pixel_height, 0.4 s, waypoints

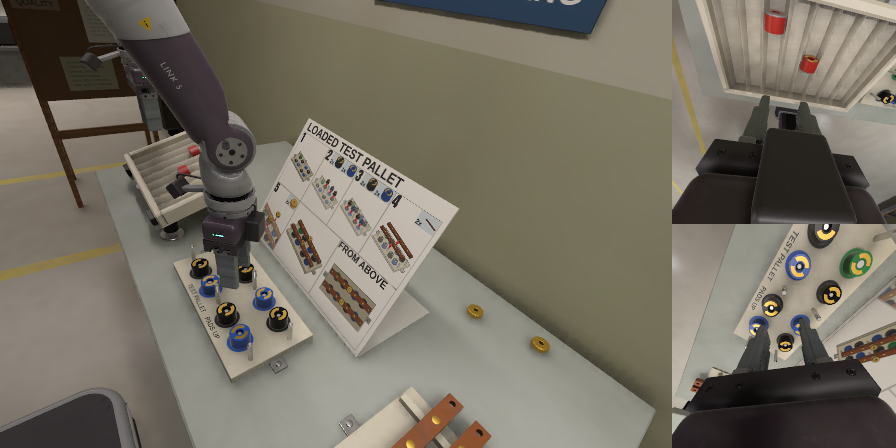R -122 399 411, 0 100 0, 12 0 99, 43. L -393 299 768, 0 100 0, 59 0 -80, 40. Base. Camera 514, 7 57 82, 99 -11 0

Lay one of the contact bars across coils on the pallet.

R234269116 L151121215 B508442501
